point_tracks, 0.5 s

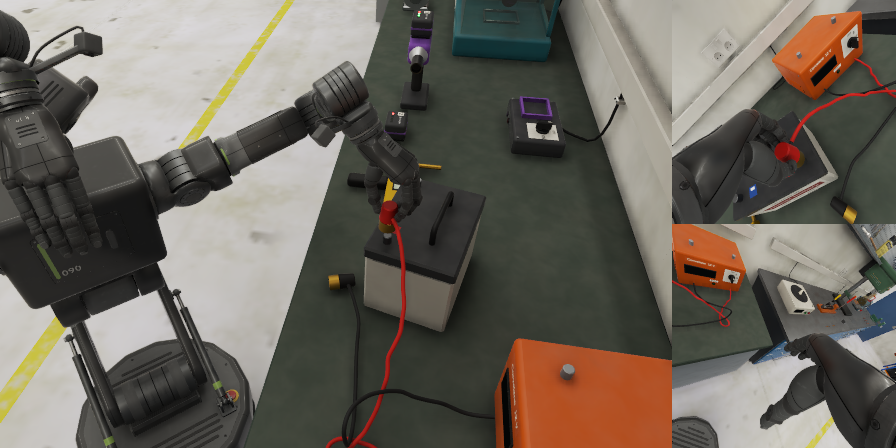R -325 -14 654, 1 74 68, 53 57 -63, 96, tips 15 -12 123, 21 106 124, 4 106 125, -13 107 122, -28 104 102. L 92 -25 904, -2 77 64, -90 -29 32, 23, tips 16 -28 124, 21 -67 126, 3 -66 126, -12 -58 122, -27 -60 109. Camera 1731, -1 -74 -68
0: (40.4, 130.7, 0.573)
1: (68.9, 187.7, 0.690)
2: (88.6, 239.0, 0.617)
3: (0.015, -0.012, 0.123)
4: (0.021, 0.106, 0.124)
5: (0.004, 0.106, 0.125)
6: (-0.013, 0.107, 0.122)
7: (-0.028, 0.104, 0.102)
10: (393.7, 149.9, 0.828)
11: (376.3, 205.5, 0.911)
12: (399.2, 212.3, 0.897)
13: (0.016, -0.028, 0.124)
14: (0.021, -0.067, 0.126)
15: (0.003, -0.066, 0.126)
16: (-0.012, -0.058, 0.122)
17: (-0.027, -0.060, 0.109)

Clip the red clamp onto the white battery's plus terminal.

0: (39.8, 131.1, 0.572)
1: (68.4, 188.1, 0.690)
2: (88.0, 239.4, 0.617)
10: (393.0, 154.4, 0.833)
11: (379.7, 210.2, 0.915)
12: (394.5, 214.7, 0.906)
13: (0.018, -0.052, 0.116)
14: (0.020, -0.053, 0.122)
15: (0.004, -0.055, 0.122)
